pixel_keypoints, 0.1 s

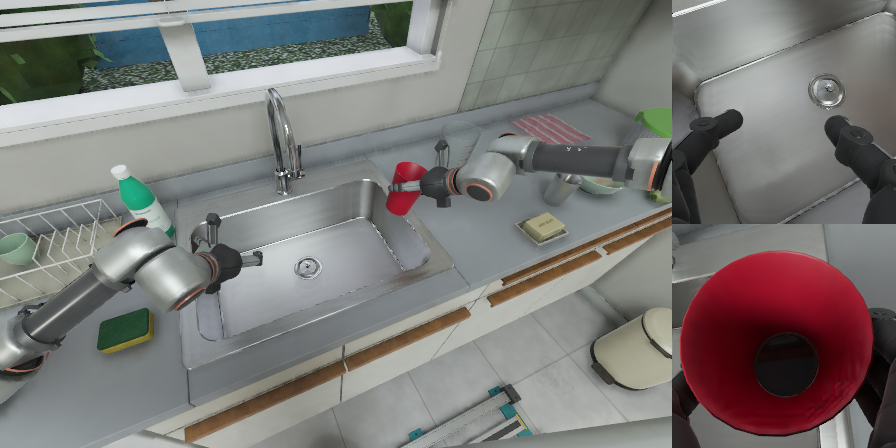R 197 -103 777, -42 -6 90, 90 -17 41, 78, tips 0 -51 145, 23 44 147, 0 45 147, -23 41 146. L -219 68 662, 9 -7 99, 99 9 -8, 60, tips 0 40 145, 23 -100 132, 0 -38 147, -23 -102 129. Base. Head -6 48. Camera 806, 0 -67 -74

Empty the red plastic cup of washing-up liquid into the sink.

R587445497539448489563447492t500510500i500495500m500494500r500494499 L377559500422545500386540501t500500500i500496496m500500500r500501501 B500500500
